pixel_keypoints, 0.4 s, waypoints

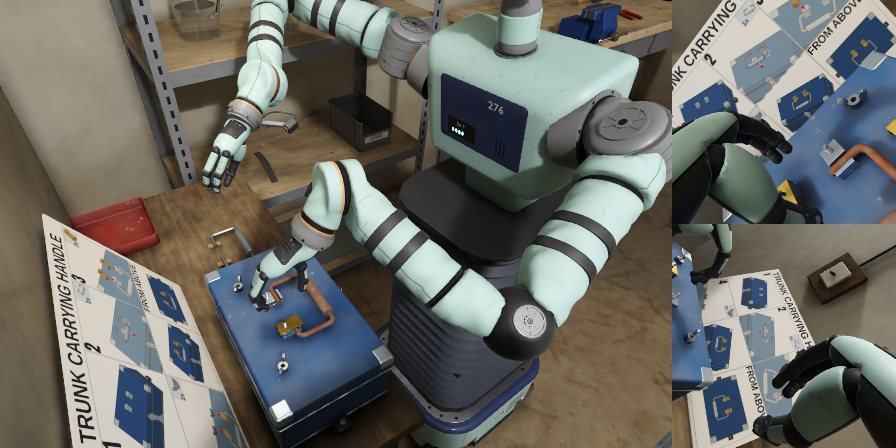R -208 -73 789, -32 86 39, -29 31 -91, 29, tips 13 19 105, 18 60 105, 3 60 105. L -84 110 688, 1 76 65, 86 -34 38, 53, tips 12 -7 104, 20 -72 105, 5 -72 105. Base. Camera 690, -2 -76 -65

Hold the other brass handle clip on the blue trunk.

R400344501391434498379442504t500500500i500500500 L444549466474616471428648467t500500500i500500500m500500500 B500500500
